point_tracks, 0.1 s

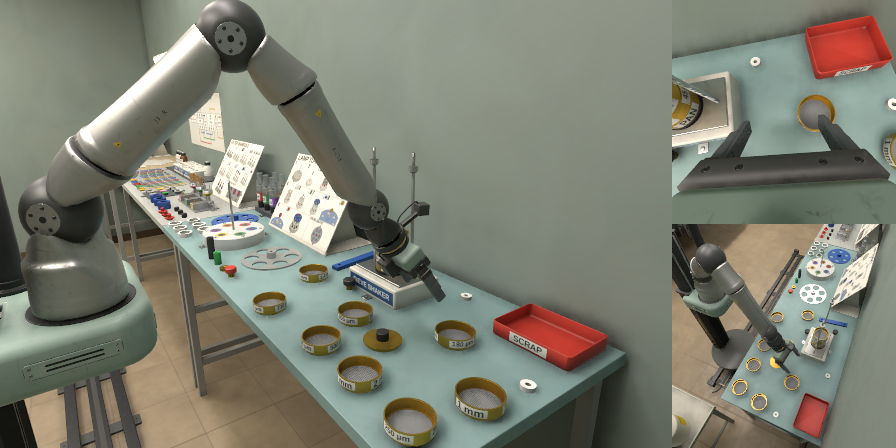R 179 126 916, 54 69 48, 44 25 -86, 96. Base. Camera 500, -3 -96 -29
0: (393.7, 245.0, 0.859)
1: (405.0, 274.1, 0.966)
2: (439.5, 294.7, 0.866)
base: (0.000, 0.000, 0.000)

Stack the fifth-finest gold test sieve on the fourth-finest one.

0: (408.2, 260.9, 0.844)
1: (421.9, 289.2, 0.947)
2: (454.6, 313.3, 0.843)
